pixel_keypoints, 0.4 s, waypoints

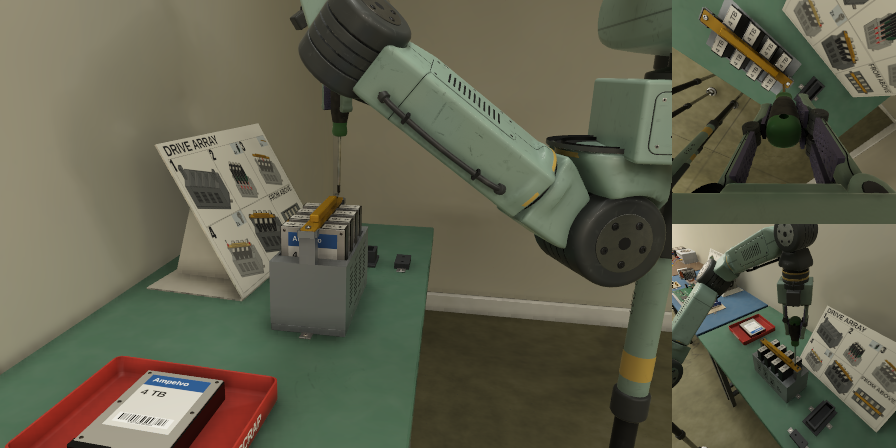R 7 -211 934, -1 95 32, -45 -28 85, 31. Base. Camera 385, 1 -96 -27

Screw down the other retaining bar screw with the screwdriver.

R500203510505314528495313493
